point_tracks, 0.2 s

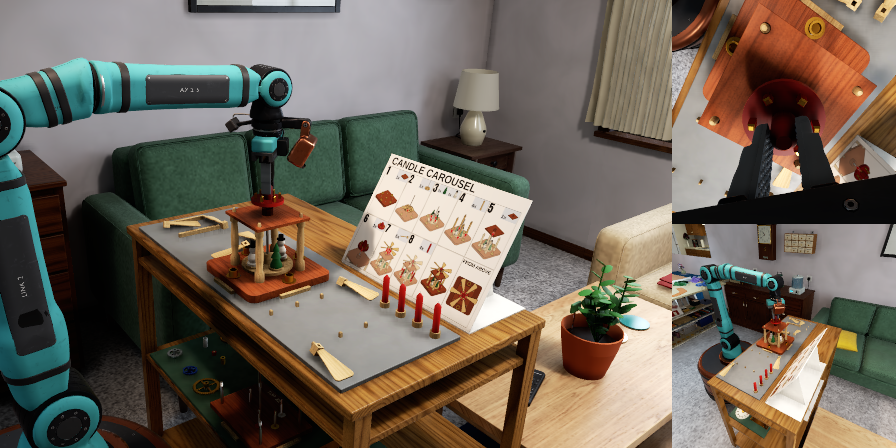R -153 -84 1417, -4 93 37, 11 -36 93, 20. Base. Camera 675, 4 -93 -36
0: (266.5, 133.3, 1.372)
1: (264.8, 188.5, 1.398)
2: (268.6, 183.0, 1.435)
base: (0.000, 0.000, 0.000)

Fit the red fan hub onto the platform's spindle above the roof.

0: (266.5, 135.1, 1.374)
1: (265.3, 189.4, 1.405)
2: (267.9, 185.6, 1.431)
